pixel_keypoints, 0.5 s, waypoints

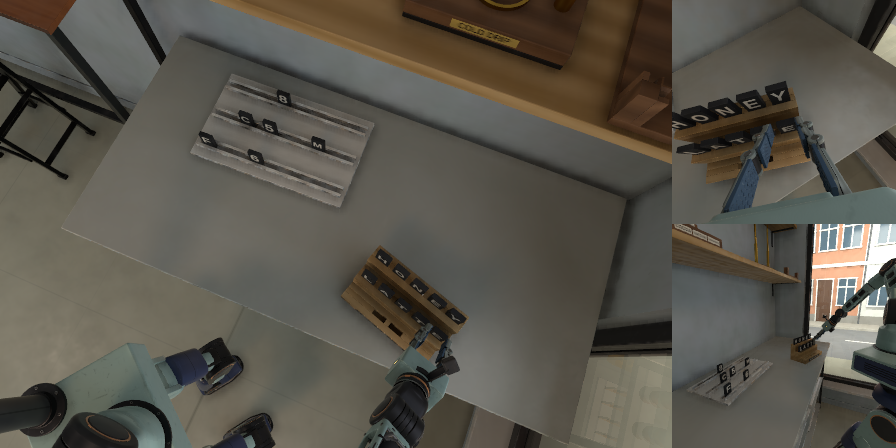R 212 249 974, 41 -25 88, 76 62 -18, 39. Base. Camera 1147, 1 -29 -96

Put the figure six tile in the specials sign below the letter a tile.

R515615525518565524546593523
